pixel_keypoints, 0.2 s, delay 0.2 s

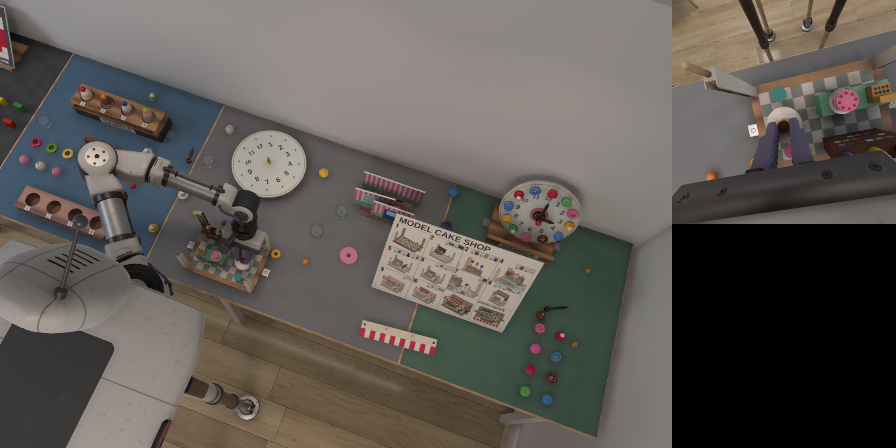R -262 96 1631, -15 63 76, -94 -33 9, 15. Base. Camera 1643, 3 -35 -94

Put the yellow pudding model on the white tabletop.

R408510500415553500399545500 B500500500
